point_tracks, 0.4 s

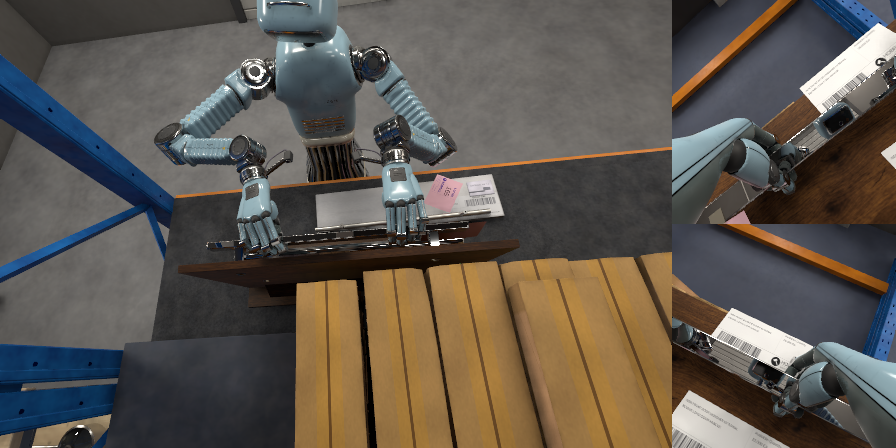R -127 46 756, 39 78 49, 2 52 -85, 0, tips 16 84 125, 23 100 128, 6 93 126, -11 96 123, -28 108 106. L 133 26 733, 11 85 51, 3 -52 86, 0, tips 16 -82 125, 23 -94 127, 7 -94 127, -11 -101 122, -28 -116 106. Camera 957, -11 -39 -92
0: (253.4, 200.5, 0.698)
1: (280.4, 240.5, 0.765)
2: (279.3, 245.5, 0.748)
3: (0.016, 0.084, 0.125)
4: (0.023, 0.100, 0.128)
5: (0.006, 0.093, 0.126)
6: (-0.011, 0.096, 0.123)
7: (-0.028, 0.108, 0.106)
10: (393.3, 185.9, 0.672)
11: (393.9, 232.3, 0.742)
12: (395.0, 237.2, 0.725)
13: (0.016, -0.082, 0.125)
14: (0.023, -0.094, 0.127)
15: (0.007, -0.094, 0.127)
16: (-0.011, -0.101, 0.122)
17: (-0.028, -0.116, 0.106)

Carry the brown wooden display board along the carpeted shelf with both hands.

0: (207.1, 197.8, 0.698)
1: (238.0, 238.7, 0.763)
2: (235.9, 243.5, 0.745)
3: (0.018, 0.100, 0.117)
4: (0.023, 0.089, 0.124)
5: (0.006, 0.091, 0.125)
10: (346.0, 182.6, 0.671)
11: (351.3, 230.3, 0.738)
12: (351.4, 234.9, 0.720)
13: (0.018, -0.100, 0.117)
14: (0.022, -0.087, 0.123)
15: (0.007, -0.092, 0.125)
16: (-0.011, -0.099, 0.121)
17: (-0.028, -0.114, 0.106)
